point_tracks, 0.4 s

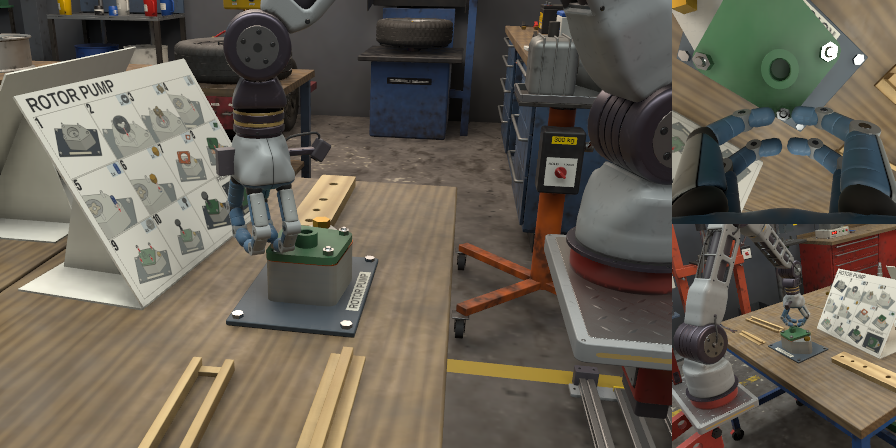R -93 32 857, -1 94 34, 43 31 -85, 16, tips 18 -16 130, 18 16 131, -18 11 128, -18 -10 128. Base. Camera 405, 1 -94 -34
0: (258.8, 155.8, 0.816)
1: (256.4, 243.7, 0.872)
2: (266.1, 253.5, 0.841)
3: (0.018, -0.016, 0.130)
4: (0.018, 0.016, 0.131)
5: (-0.018, 0.011, 0.128)
6: (-0.018, -0.010, 0.128)
base: (0.000, 0.000, 0.000)

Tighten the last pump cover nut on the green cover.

0: (266.6, 158.2, 0.807)
1: (256.1, 249.8, 0.853)
2: (281.2, 253.4, 0.843)
3: (0.018, -0.016, 0.131)
4: (0.018, 0.015, 0.131)
5: (-0.018, 0.014, 0.130)
6: (-0.018, -0.015, 0.130)
